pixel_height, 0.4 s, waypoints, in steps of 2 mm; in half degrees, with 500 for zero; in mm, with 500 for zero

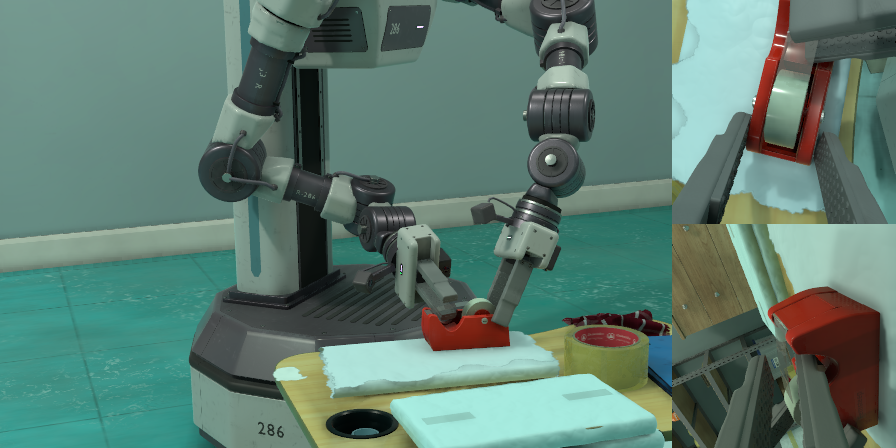R 144 393 1291, 33 30 -89, -4 95 31, 17. L 204 416 1305, -41 88 -24, -13 20 97, 47. Camera 737, -1 21 98, 100 3 0

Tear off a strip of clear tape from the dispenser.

R450308172500501500483 L491321160500500501484
